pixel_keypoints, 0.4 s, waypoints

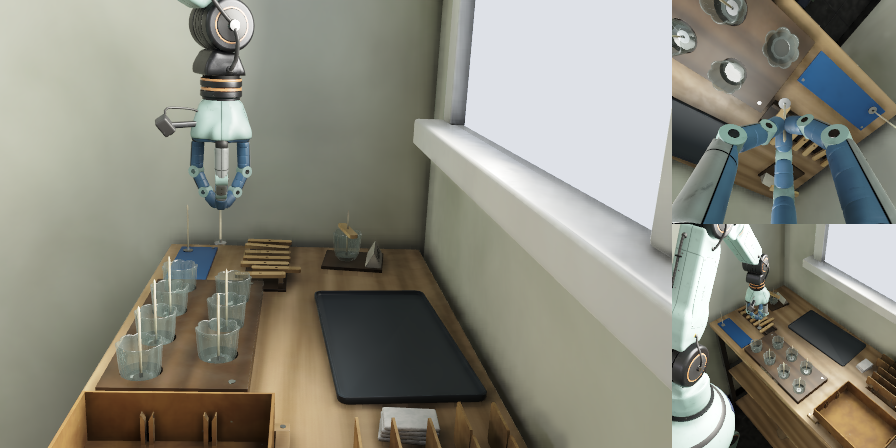R -172 -37 1047, -5 96 27, -18 -27 95, 0, tips 0 -7 146, 7 4 146, -6 4 146. Base. Camera 390, 4 -96 -26

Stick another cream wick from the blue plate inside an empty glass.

R397361416396493417397487419t500504498i495498497m504498497
